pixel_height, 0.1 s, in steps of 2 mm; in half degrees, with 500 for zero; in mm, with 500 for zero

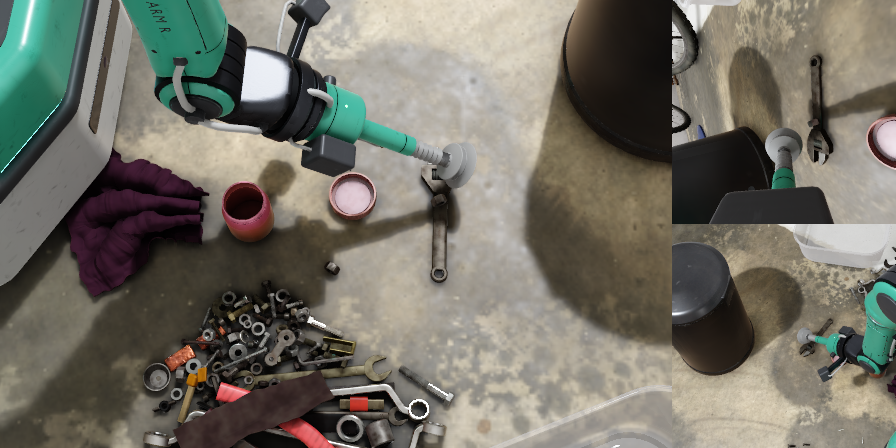R 72 846 350, 78 62 -6, -62 78 5, 40. Camera 895, -5 94 33, 100 5 0

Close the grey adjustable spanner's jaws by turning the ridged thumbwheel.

R457164022
